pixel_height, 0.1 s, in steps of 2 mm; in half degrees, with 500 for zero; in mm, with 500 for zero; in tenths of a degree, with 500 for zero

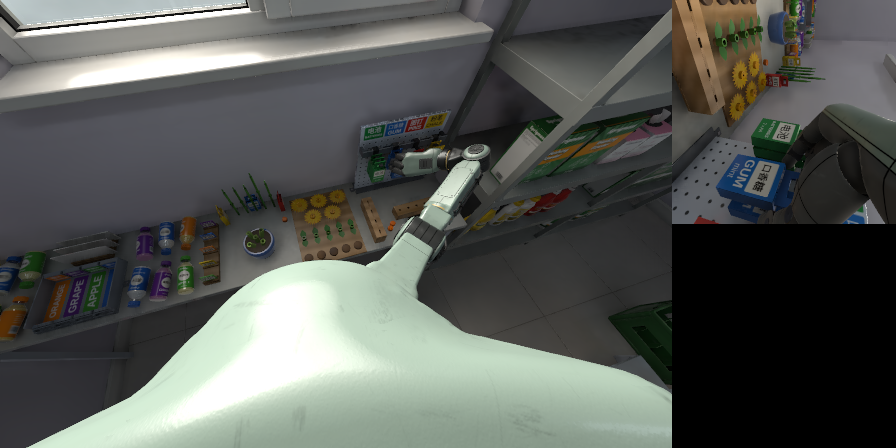R 250 632 633, -22 59 77, -96 -1 -27, 37, tips 19 17 149, 19 95 150, 8 52 90, -14 49 79. Base. Camera 1679, 0 87 50, 100 0 0

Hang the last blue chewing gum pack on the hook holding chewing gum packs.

R402164529500500500501t500499500i500500500m500500500r500500500 B500500500
